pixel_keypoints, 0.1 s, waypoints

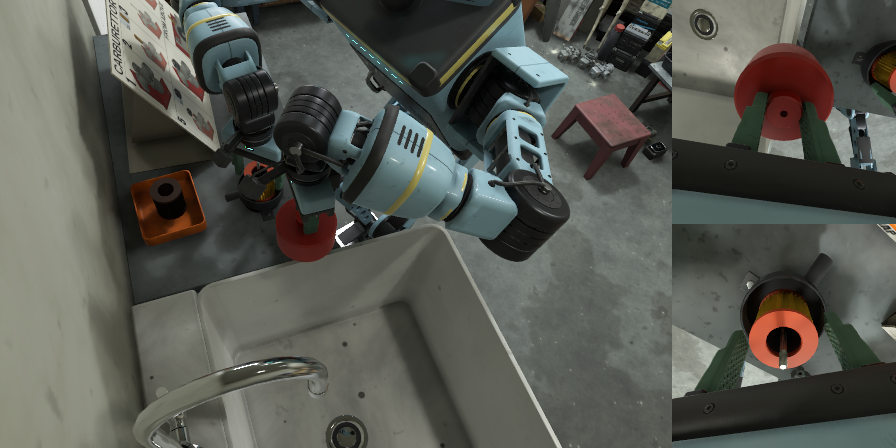R -149 -95 995, -6 53 85, -92 -35 15, 76. L -46 -13 800, -6 52 85, -31 -82 48, 33. Base. Camera 878, 6 -53 -85

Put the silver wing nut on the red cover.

R417331454446412459397386460 L465401512462463502466479522 B500500500
